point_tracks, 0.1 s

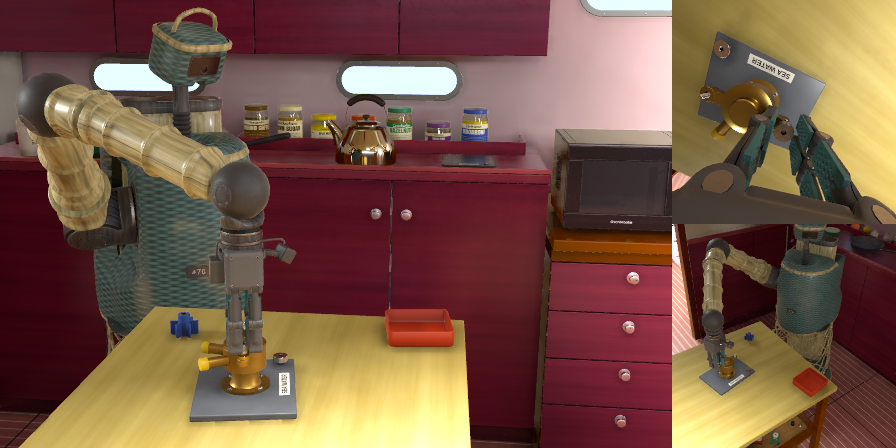R -141 174 1334, 0 97 24, 20 24 -95, 27. Base. Camera 610, 0 -97 -24
0: (241.2, 261.5, 1.305)
1: (241.7, 330.9, 1.356)
2: (244.6, 342.0, 1.311)
base: (0.000, 0.000, 0.000)

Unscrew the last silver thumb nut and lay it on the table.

0: (241.2, 261.7, 1.305)
1: (247.4, 331.1, 1.356)
2: (238.4, 342.2, 1.311)
